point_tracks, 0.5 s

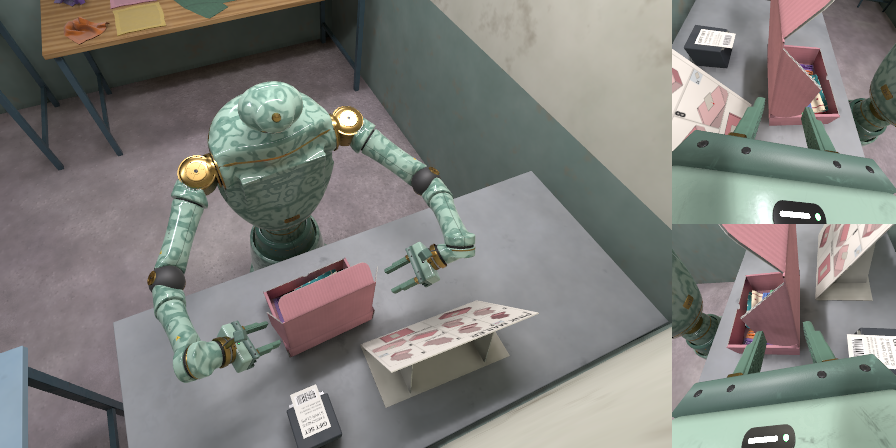R -174 288 1025, 66 -7 75, 60 65 -47, 53. L 160 157 1112, -79 49 35, -24 -79 57, 53. Base. Camera 2039, 1 -55 -84
0: (228.2, 348.3, 0.936)
1: (261.0, 323.3, 1.042)
2: (275.5, 345.3, 1.008)
10: (429.3, 259.2, 1.070)
11: (387.8, 267.9, 1.133)
12: (396.0, 290.3, 1.092)
base: (0.000, 0.000, 0.000)

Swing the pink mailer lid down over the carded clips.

0: (241.7, 341.0, 0.948)
1: (270.8, 316.6, 1.058)
2: (287.1, 336.3, 1.024)
10: (412.3, 266.0, 1.062)
11: (372.2, 272.4, 1.131)
12: (377.5, 295.0, 1.087)
